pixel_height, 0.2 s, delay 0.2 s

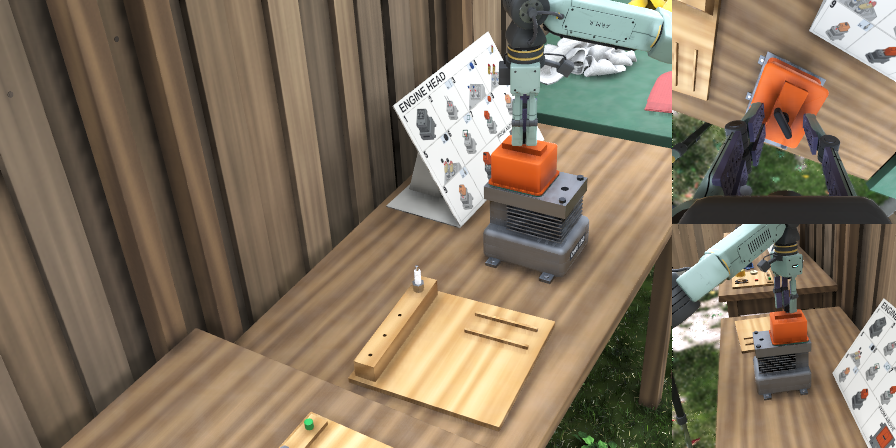R 269 813 1466, 0 100 0, 18 0 98, 44. Base. Camera 1088, -6 56 83, 99 11 0

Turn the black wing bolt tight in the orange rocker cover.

R523128275500500500456
